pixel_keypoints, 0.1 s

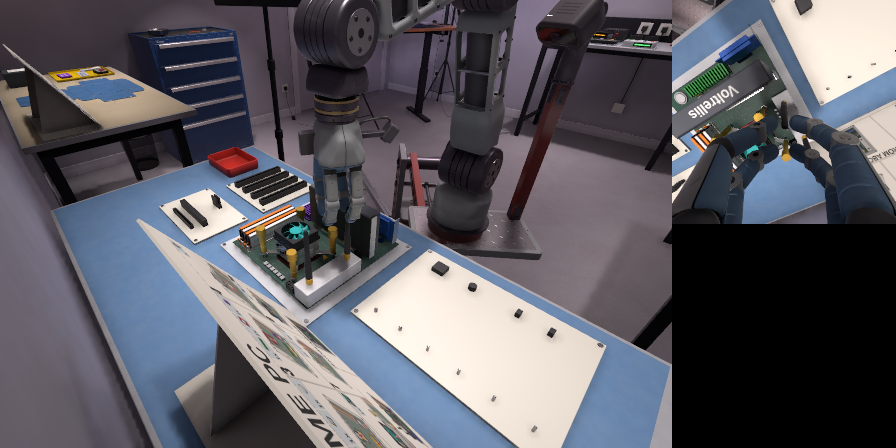R 1 -22 534, 0 82 58, 26 56 -79, 12, tips 18 -14 147, 18 14 147, -18 13 147, -18 -14 146. Base. Camera 439, -1 -81 -59

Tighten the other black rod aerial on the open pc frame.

R502374487495477483509488494t500499499i500500500m500500500r500500500 B500500500
